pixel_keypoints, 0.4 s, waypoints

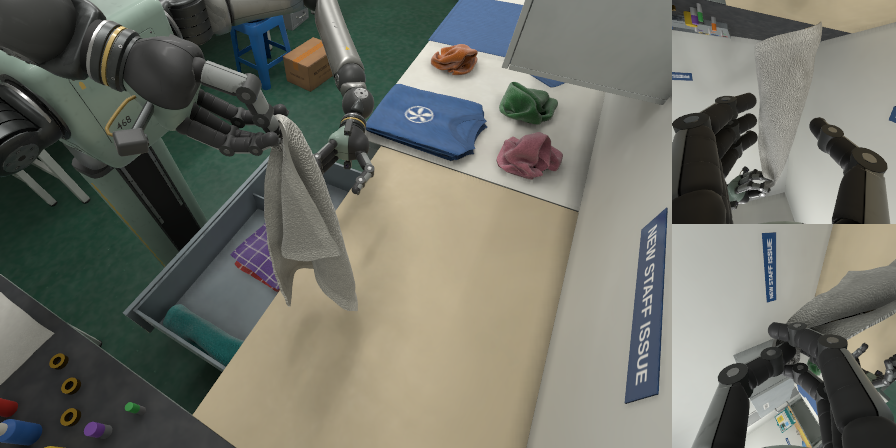R -71 -110 401, 89 33 32, -44 41 80, 0, tips 0 3 140, 23 -6 141, 0 19 150, -23 -4 141. L 7 -82 751, -20 87 -44, 98 14 -15, 56, tips 0 37 145, 23 -36 146, 0 -37 147, -23 -36 147. Base. Camera 1592, -4 -59 -81

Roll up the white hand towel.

R320296483438347507432364505t500511492i500500500m500477492r500500500 L514372496519441496487434495t500501500i500502500m500502500r500502500 B500500500
